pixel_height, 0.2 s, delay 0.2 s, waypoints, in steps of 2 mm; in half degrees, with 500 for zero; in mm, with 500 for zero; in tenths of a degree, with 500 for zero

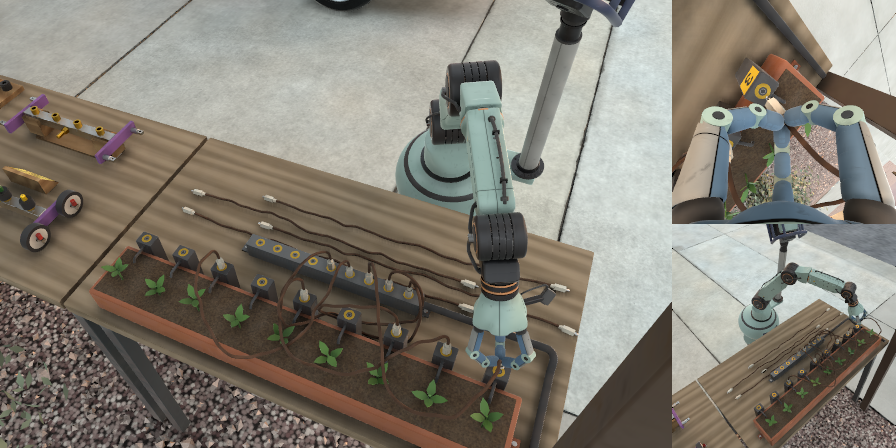R 257 906 430, 10 90 -42, -25 -39 -89, 3, tips 0 -9 129, 10 3 133, -9 2 133. Base. Camera 1908, -3 77 64, 100 3 0

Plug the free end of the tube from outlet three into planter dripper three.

R497367492500500500497t500501500i490497494m509498494 B500500500
